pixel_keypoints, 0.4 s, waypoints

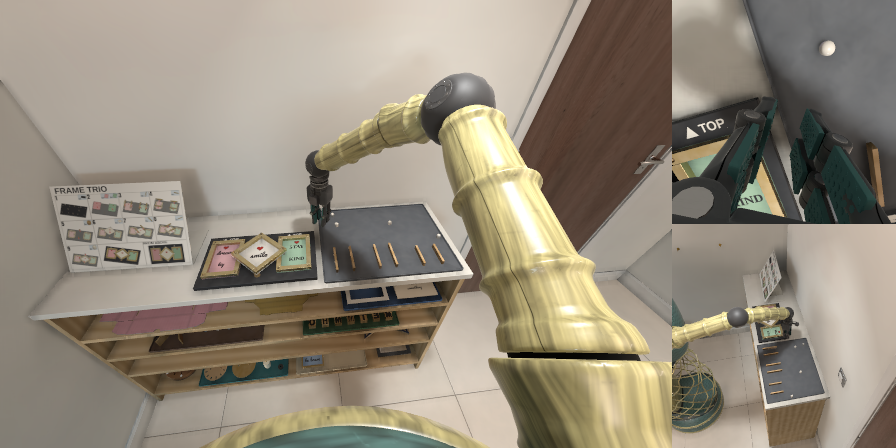R -58 -22 991, 0 76 65, 89 29 -34, 25. Base. Head -9 40. Camera 721, 0 -76 -65

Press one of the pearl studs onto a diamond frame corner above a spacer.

R499444554493480549503484552 B500500500 E500500
